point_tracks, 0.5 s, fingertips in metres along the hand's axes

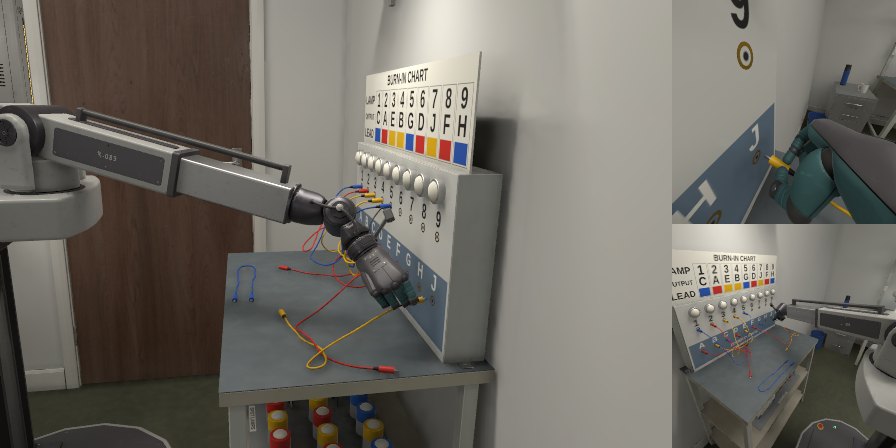R 151 160 965, 53 79 31, 22 22 -95, 0, tips 20 38 104, 19 58 104, 7 32 69, -8 29 63, -17 31 56. Base. Camera 469, 2 -97 -23
0: (381.3, 257.8, 0.928)
1: (410.1, 302.8, 0.975)
2: (413.9, 306.7, 0.956)
3 thumb: (0.020, 0.038, 0.104)
4 index: (0.019, 0.058, 0.104)
5 middle: (0.007, 0.032, 0.069)
6 ring: (-0.008, 0.029, 0.063)
7 little: (-0.017, 0.031, 0.056)
base: (0.000, 0.000, 0.000)

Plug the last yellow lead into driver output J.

0: (394.5, 252.7, 0.929)
1: (411.6, 303.6, 0.976)
2: (415.8, 307.5, 0.957)
3 thumb: (0.021, 0.048, 0.097)
4 index: (0.020, 0.052, 0.101)
5 middle: (0.007, 0.032, 0.070)
7 little: (-0.016, 0.031, 0.056)
